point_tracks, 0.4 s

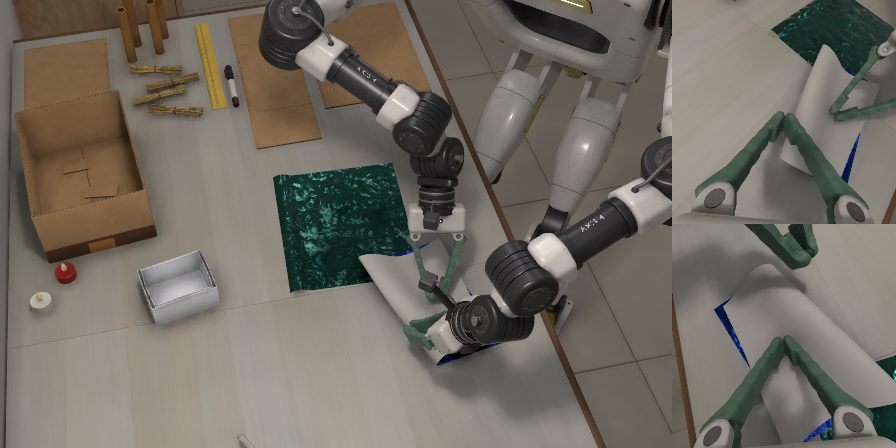R 180 125 1761, 1 97 23, -100 1 3, 0. L 135 182 1656, -43 18 88, 71 -54 46, 0. Camera 1422, -3 -66 -75
0: (435.3, 227.6, 1.733)
1: (440.2, 292.3, 1.761)
2: (429.0, 292.3, 1.761)
10: (452.7, 324.5, 1.550)
11: (418.5, 327.1, 1.660)
12: (410.6, 334.0, 1.651)

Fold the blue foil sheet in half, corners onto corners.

0: (435.1, 228.6, 1.735)
1: (439.9, 293.1, 1.763)
2: (428.8, 293.2, 1.764)
10: (437.0, 311.1, 1.595)
11: (404.9, 314.3, 1.706)
12: (397.0, 321.0, 1.697)
